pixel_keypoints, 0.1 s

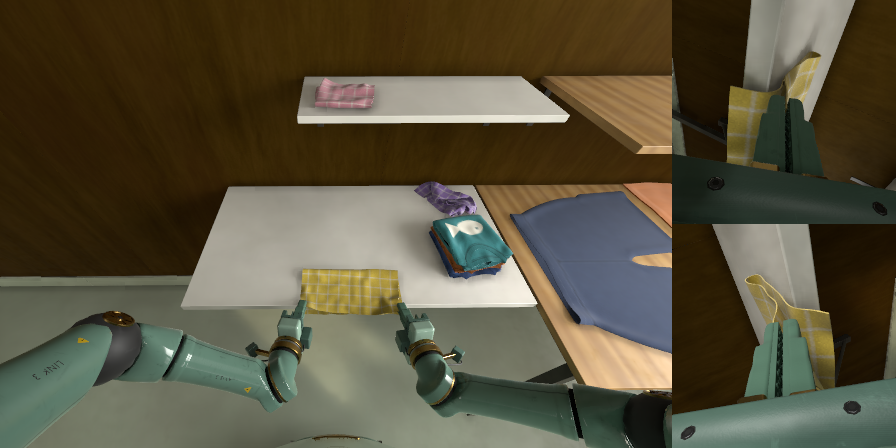R 171 221 694, -14 -44 89, 0 89 45, 2. L -89 216 700, 14 -44 89, 2 -89 -45, 2. Base. Head 0 48. Camera 1444, 0 -67 -74

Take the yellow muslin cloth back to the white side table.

R584693499565626496564632492 L452688500465622496466629492 B500500500
